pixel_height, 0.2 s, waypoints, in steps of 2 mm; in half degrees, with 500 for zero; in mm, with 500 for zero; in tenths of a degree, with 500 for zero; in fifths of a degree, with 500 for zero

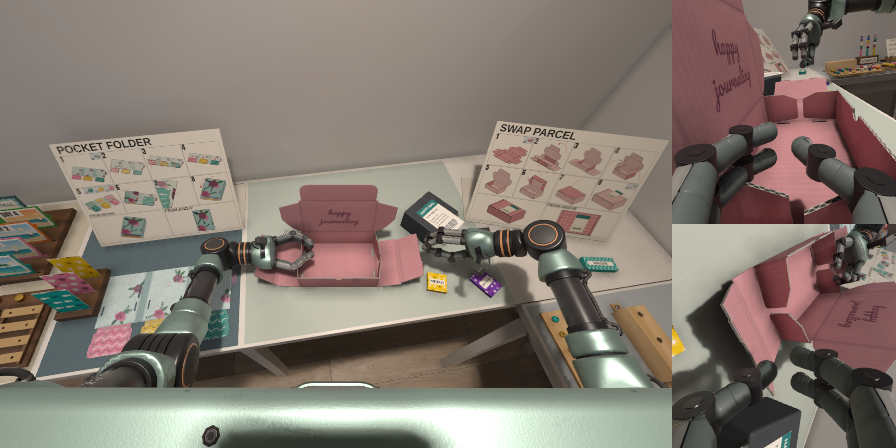R 240 629 353, -77 57 27, -52 -82 25, 10, tips 0 -14 145, 12 13 146, -12 13 146. L -76 673 369, 99 10 12, 10 16 -98, 11, tips 0 15 145, 12 -13 147, -12 -13 146. Base. Head 0 56. Camera 1546, 0 83 56, 100 0 0

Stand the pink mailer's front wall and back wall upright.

R435243446502469486501t500500500i500500500m500500500 L308251433500500498501t500501500i500500500m500500500 B500500500
